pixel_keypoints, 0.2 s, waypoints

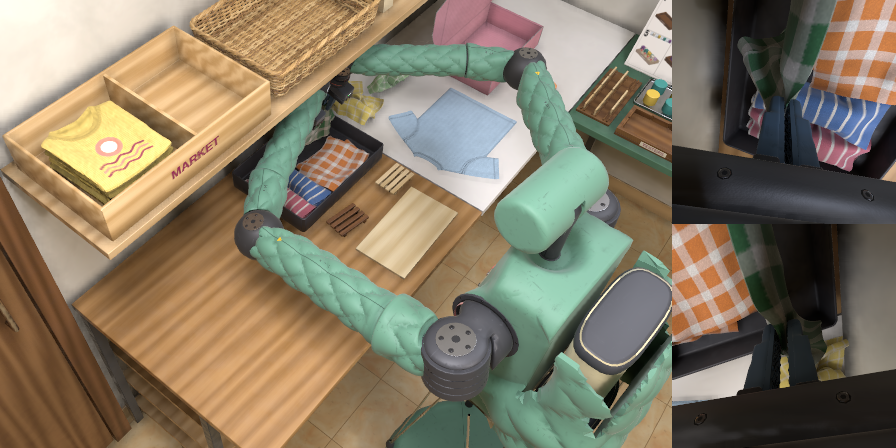R -29 -367 2153, -24 45 86, -76 -64 12, 9. L -110 -281 2084, -24 46 86, 75 64 -13, 3. Base. Camera 2474, 4 -61 -80

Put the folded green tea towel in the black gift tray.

R500289506493329506488322505 L471328505465365506461361505 B500500500
